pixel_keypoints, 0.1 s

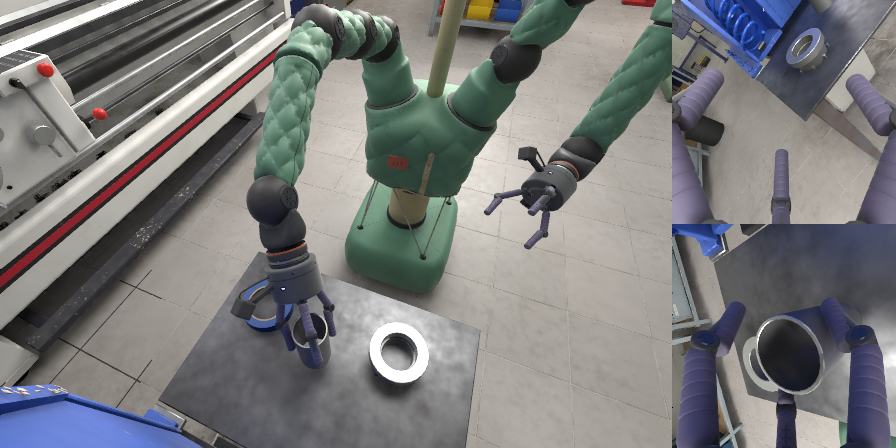R -37 197 519, 24 95 18, -93 17 33, 70. L 347 2 616, -73 64 -25, -59 -41 69, 102. Camera 661, -2 -63 -77

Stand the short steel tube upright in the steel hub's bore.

R479560430525661440481669432 L710445500647482500708521500
